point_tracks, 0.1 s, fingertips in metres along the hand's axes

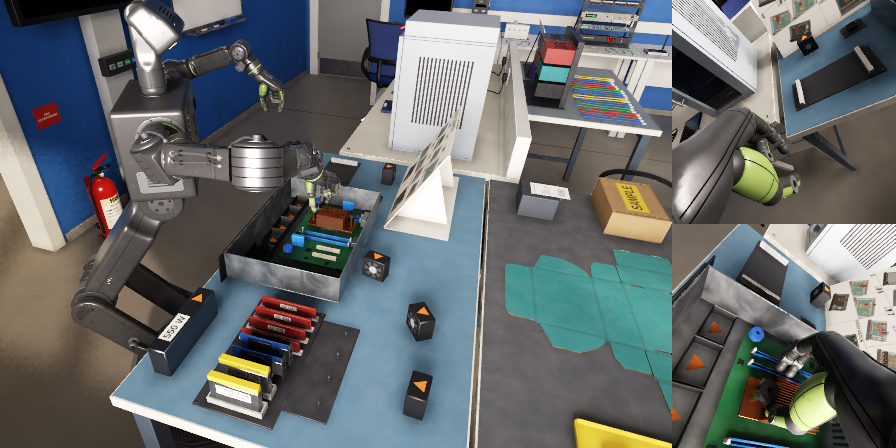R -48 -61 1277, -2 83 56, 49 -49 73, 40, tips 15 20 124, 24 74 125, 6 75 125, -10 40 66, -21 39 60. L -232 -424 1616, -3 83 56, -100 -5 3, 15, tips 15 -26 124, 15 -68 125, 6 -43 74, -10 -40 66, -21 -39 59. Base. Camera 745, 3 -83 -56
0: (318.4, 165.1, 1.210)
1: (313.2, 206.9, 1.255)
2: (323.8, 197.7, 1.299)
3 thumb: (0.015, 0.020, 0.124)
4 index: (0.024, 0.074, 0.125)
5 middle: (0.006, 0.075, 0.125)
6 ring: (-0.010, 0.040, 0.066)
7 little: (-0.021, 0.039, 0.060)
10: (270.2, 74.6, 1.549)
11: (267.3, 107.6, 1.616)
12: (276.6, 108.0, 1.615)
13 thumb: (0.015, -0.026, 0.124)
14 index: (0.015, -0.068, 0.125)
15 middle: (0.006, -0.043, 0.074)
16 ring: (-0.010, -0.040, 0.066)
17 little: (-0.021, -0.039, 0.059)
base: (0.000, 0.000, 0.000)

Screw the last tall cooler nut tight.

0: (315.9, 163.8, 1.218)
1: (310.9, 205.4, 1.264)
2: (321.5, 196.3, 1.307)
5 middle: (0.006, 0.074, 0.125)
6 ring: (-0.010, 0.041, 0.065)
7 little: (-0.021, 0.039, 0.059)
10: (270.3, 74.7, 1.549)
11: (267.4, 107.6, 1.617)
12: (276.6, 108.1, 1.616)
13 thumb: (0.015, -0.025, 0.125)
14 index: (0.015, -0.067, 0.125)
15 middle: (0.006, -0.043, 0.073)
17 little: (-0.021, -0.039, 0.058)
